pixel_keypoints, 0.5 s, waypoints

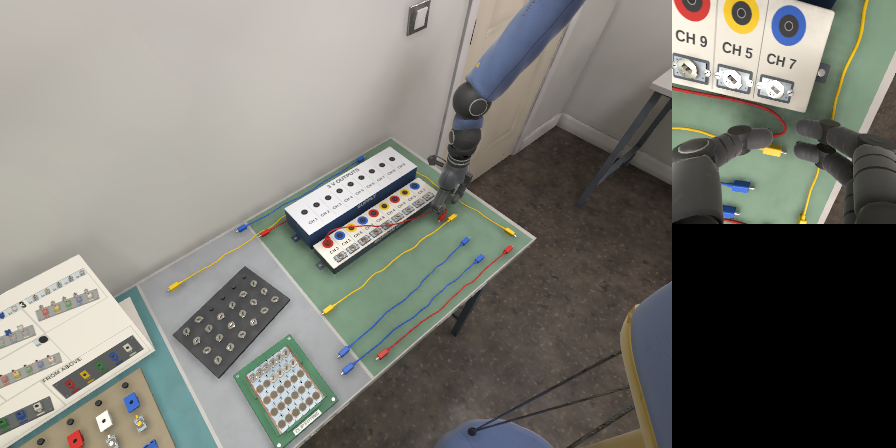R 339 -62 1163, 4 62 79, 67 -60 44, 24, tips 0 -24 159, 15 22 160, -15 23 160. Base. Camera 921, -4 -61 -79

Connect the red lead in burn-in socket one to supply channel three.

R615429505605475507610467502t500505497i500494498m500494498 B500500500
